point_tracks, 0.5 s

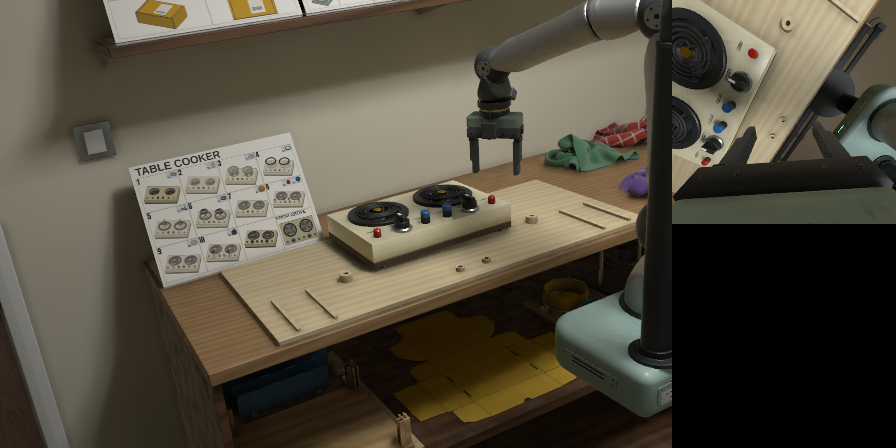R 350 -122 1525, 11 92 37, 87 9 -49, 80. Base. Camera 690, -11 -93 -36
0: (493.6, 113.1, 1.481)
1: (473.1, 165.8, 1.550)
2: (517.9, 168.2, 1.500)
base: (0.000, 0.000, 0.000)

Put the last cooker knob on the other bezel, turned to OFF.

done
